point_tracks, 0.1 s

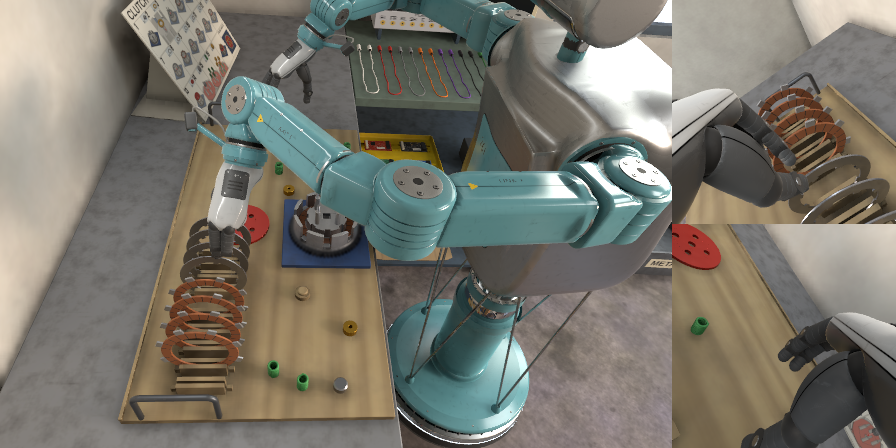R -111 -283 1069, -8 69 72, -89 28 -37, 79, tips 15 0 124, 24 94 125, 6 94 125. L -182 33 718, -27 67 69, -4 -72 69, 4, tips 15 -33 125, 16 -60 125, 6 -44 75. Base. Camera 1552, 8 -69 -72
0: (287.3, 51.4, 0.982)
1: (306.3, 97.1, 1.087)
2: (267.0, 105.0, 1.051)
3: (0.015, 0.000, 0.124)
4: (0.024, 0.094, 0.125)
5: (0.006, 0.094, 0.125)
10: (227.0, 188.7, 0.636)
11: (219.3, 238.7, 0.726)
12: (217.3, 250.3, 0.710)
13: (0.015, -0.033, 0.125)
14: (0.016, -0.060, 0.125)
15: (0.006, -0.044, 0.075)
base: (0.000, 0.000, 0.000)

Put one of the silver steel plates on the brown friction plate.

0: (287.3, 51.4, 0.982)
1: (306.4, 97.1, 1.087)
2: (267.0, 105.0, 1.050)
4: (0.024, 0.094, 0.126)
10: (226.2, 190.8, 0.638)
11: (218.6, 240.5, 0.729)
12: (216.7, 252.2, 0.712)
